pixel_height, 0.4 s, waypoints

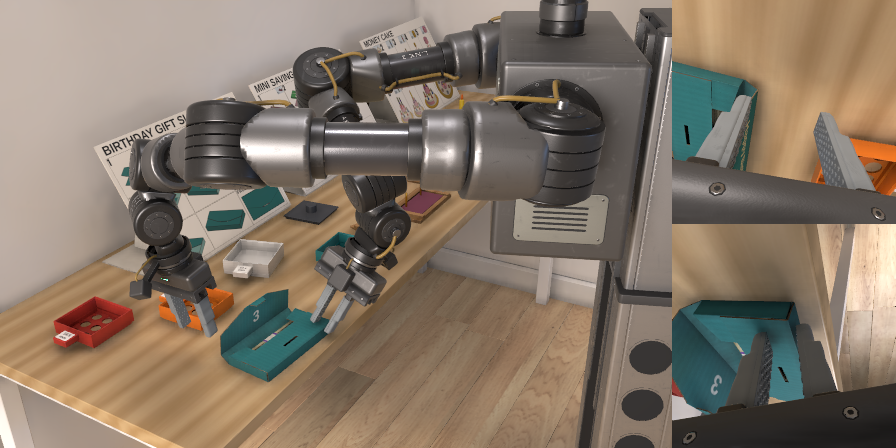R -45 708 1085, -50 86 -11, 75 36 -56, 21. L -251 663 1019, 17 98 9, -80 8 59, 52. Base. Camera 736, -2 43 90, 100 4 0

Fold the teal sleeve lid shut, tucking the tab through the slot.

R324323021499500498498 L224303066480502499500 B500500500
